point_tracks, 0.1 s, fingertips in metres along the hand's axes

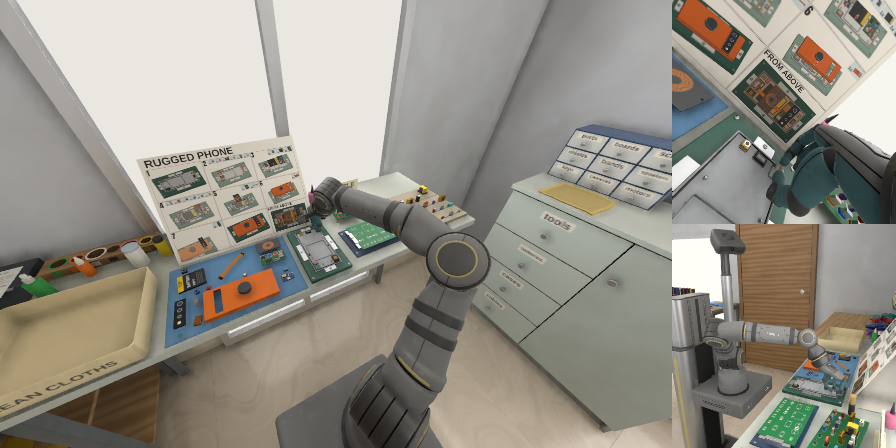R -68 13 739, 0 78 63, -38 -58 72, 3, tips 15 27 91, 15 48 92, 6 37 58. Base. Camera 1351, 0 -78 -63
0: (311.9, 196.0, 0.664)
1: (315.6, 229.1, 0.731)
2: (313.3, 225.0, 0.747)
3 thumb: (0.015, 0.027, 0.091)
4 index: (0.015, 0.048, 0.092)
5 middle: (0.006, 0.037, 0.058)
base: (0.000, 0.000, 0.000)

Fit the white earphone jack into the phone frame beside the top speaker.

0: (311.9, 196.5, 0.664)
1: (315.3, 229.3, 0.733)
2: (313.4, 225.7, 0.747)
3 thumb: (0.015, 0.029, 0.090)
4 index: (0.016, 0.046, 0.091)
